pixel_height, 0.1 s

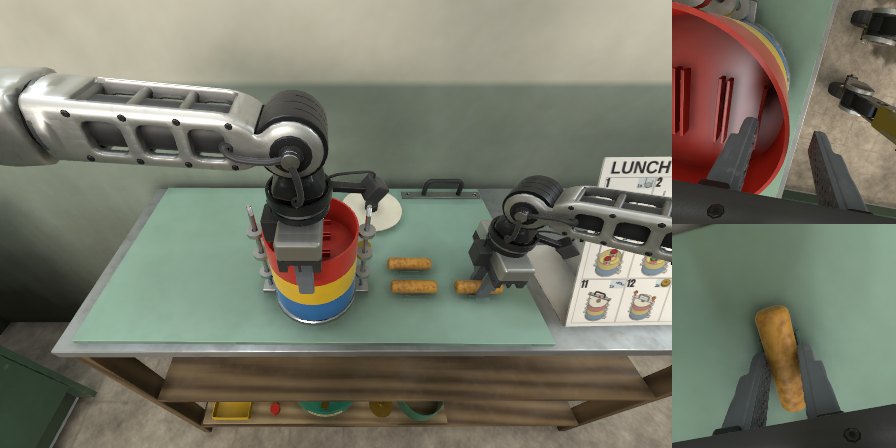R 277 485 308, 0 100 -1, -1 -1 -100, 24. L -40 343 241, -1 100 0, 0 0 -100, 43. Base. Head 0 46. Camera 519, 0 72 69, 100 0 0

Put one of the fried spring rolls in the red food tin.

R480283035501500500497 L307269176500500500507 B500500500
